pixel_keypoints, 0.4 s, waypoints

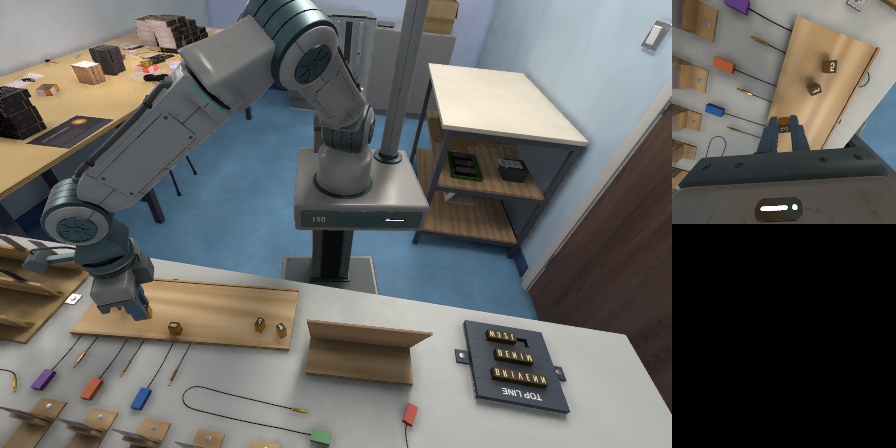R -348 149 566, -7 74 67, -33 -65 68, 16. Base. Camera 1381, 6 -74 -66

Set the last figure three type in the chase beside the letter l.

R356549514373619528367608501 B500500500
